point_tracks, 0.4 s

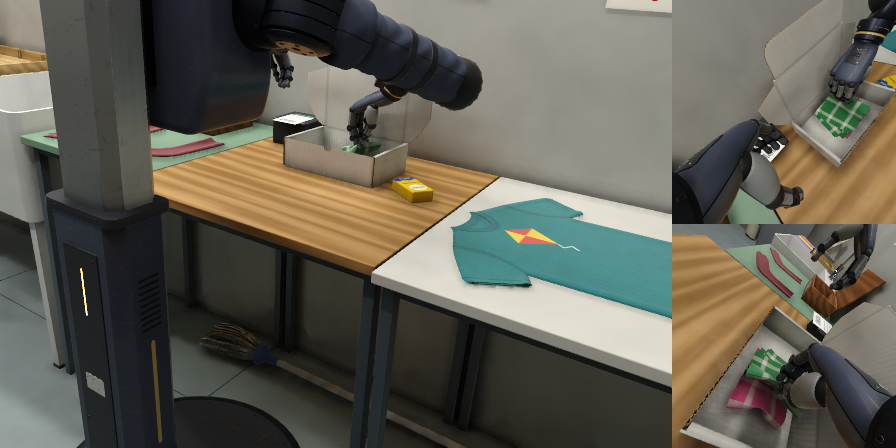R 65 -201 1432, -6 92 39, -82 -27 51, 0, tips 16 49 122, 21 61 125, 4 56 124, -13 55 121, -28 56 109. L -161 -363 1483, -2 99 12, -79 6 -61, 66, tips 15 -6 124, 21 -87 125, 4 -87 125, -12 -88 122, -28 -90 109. Base. Camera 445, 6 -92 -39
0: (365.6, 91.7, 1.385)
1: (365.2, 141.8, 1.426)
2: (358.3, 140.2, 1.437)
3: (0.016, 0.049, 0.122)
4: (0.021, 0.061, 0.125)
5: (0.004, 0.056, 0.124)
6: (-0.013, 0.055, 0.121)
7: (-0.028, 0.056, 0.109)
10: (272.0, 31.3, 1.468)
11: (256.8, 78.6, 1.457)
12: (286.0, 81.6, 1.509)
13: (0.015, -0.006, 0.124)
14: (0.021, -0.087, 0.125)
15: (0.004, -0.087, 0.125)
16: (-0.012, -0.088, 0.122)
17: (-0.028, -0.090, 0.109)
base: (0.000, 0.000, 0.000)

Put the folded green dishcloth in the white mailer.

0: (368.9, 110.0, 1.395)
1: (368.3, 159.2, 1.436)
2: (361.5, 157.5, 1.447)
3: (0.020, 0.075, 0.107)
4: (0.021, 0.045, 0.119)
5: (0.004, 0.050, 0.121)
10: (272.0, 31.3, 1.468)
11: (256.8, 78.6, 1.457)
12: (286.0, 81.7, 1.510)
14: (0.021, -0.088, 0.125)
17: (-0.027, -0.090, 0.109)
